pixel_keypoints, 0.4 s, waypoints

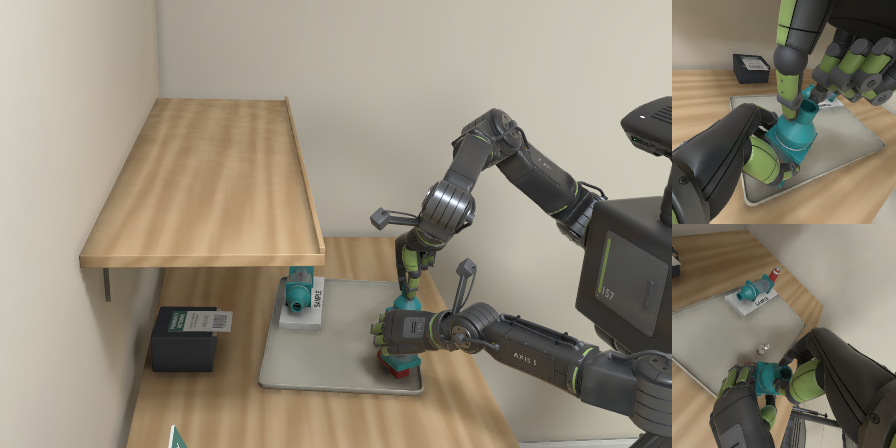R 125 114 1317, -6 93 37, -21 -37 90, 8, tips 13 30 124, 15 62 125, 6 45 63, -10 43 56, -22 42 51. L 123 194 1352, 3 30 95, 99 12 -7, 40, tips 15 -18 124, 22 -72 126, 5 -74 125, -12 -71 122, -28 -68 109. Base. Camera 1597, 4 -93 -37

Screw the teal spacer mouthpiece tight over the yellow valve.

R575501500571599502567590498t500498500i500502500m500500500r500500500l500500500 L570639500578659500552655499t505450478i498528490m499520492r500507498l500500500 B500499500
